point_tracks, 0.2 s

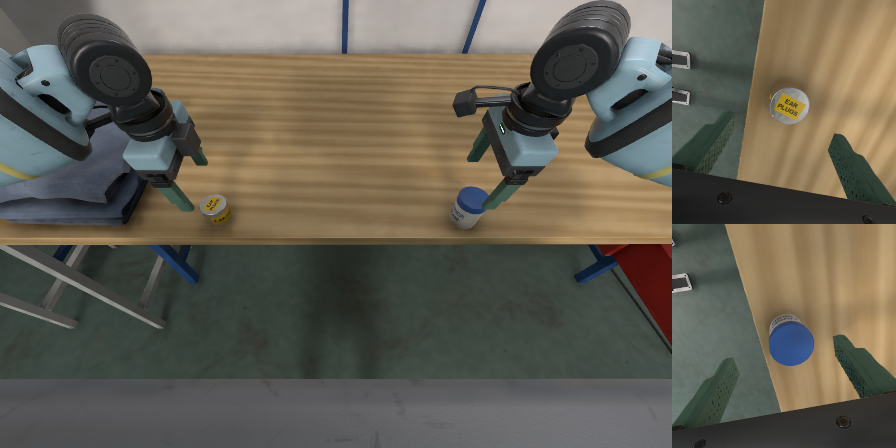R 248 -78 469, -1 48 88, -1 -88 48, 90. L -249 -74 483, 0 49 87, 0 -87 49, 89. Base. Head 0 55. Camera 1276, 0 -57 -82
0: (525.3, 119.6, 0.364)
1: (491.3, 204.6, 0.443)
2: (473.8, 152.5, 0.496)
10: (152.3, 125.3, 0.379)
11: (199.4, 156.6, 0.510)
12: (183.5, 206.8, 0.456)
base: (0.000, 0.000, 0.000)
head: (0.000, 0.960)

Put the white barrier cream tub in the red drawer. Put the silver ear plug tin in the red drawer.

0: (523.2, 121.3, 0.375)
1: (491.2, 205.0, 0.451)
2: (473.4, 154.6, 0.507)
10: (159.0, 127.6, 0.392)
11: (203.1, 159.3, 0.523)
12: (187.3, 207.4, 0.467)
